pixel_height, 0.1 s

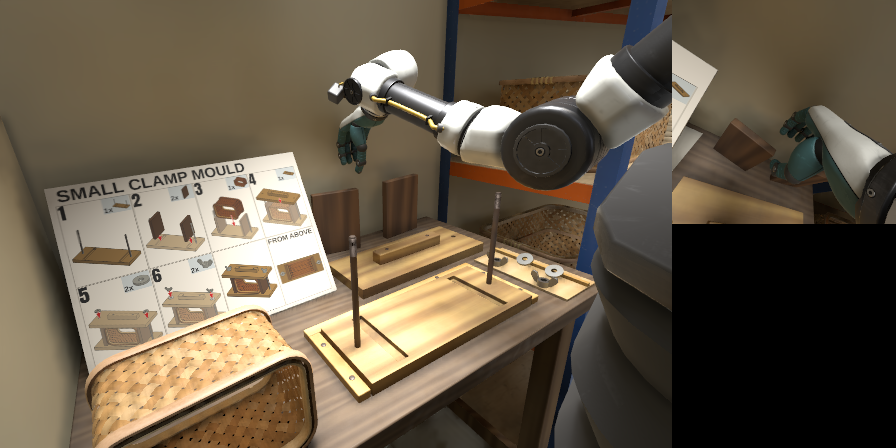R 28 156 786, -7 99 15, -44 -16 89, 46, tips 16 20 124, 21 79 125, 4 83 125, -12 82 122, -27 84 109. Base. Camera 379, -2 36 93, 100 6 0

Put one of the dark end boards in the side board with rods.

R347174193504509503498t499493500i500502500m500498500r500499500l500500500 B500500500
